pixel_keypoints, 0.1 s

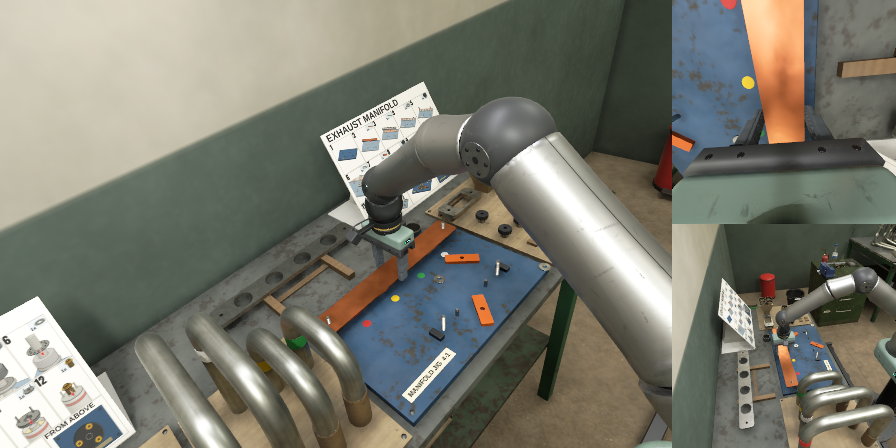R 125 100 935, 16 80 58, -67 -35 66, 58. Base. Camera 675, -16 -80 -58

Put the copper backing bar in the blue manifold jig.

R550508507566579510543560502
